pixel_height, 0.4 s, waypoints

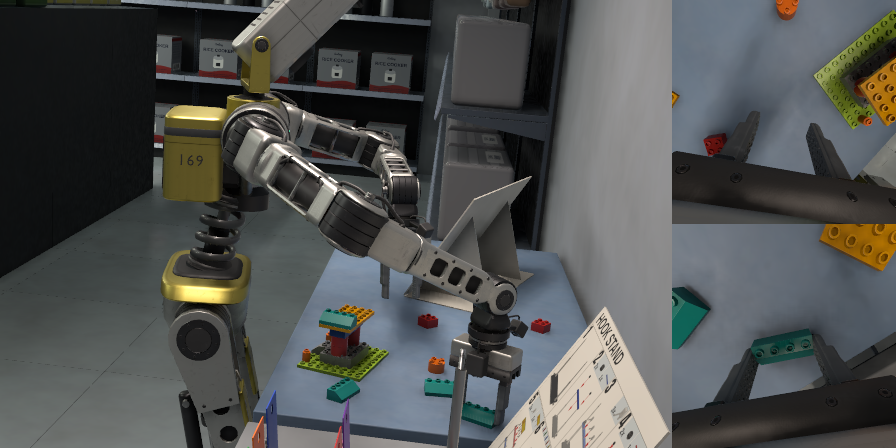R 293 656 1445, 0 100 0, 83 0 -56, 62. L 175 568 1800, 5 98 -19, -97 0 -26, 55. Base. Camera 675, 2 23 97, 100 -7 0

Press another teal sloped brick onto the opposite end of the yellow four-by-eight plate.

R479410019500500500490 L423294078517464507500 B500500500
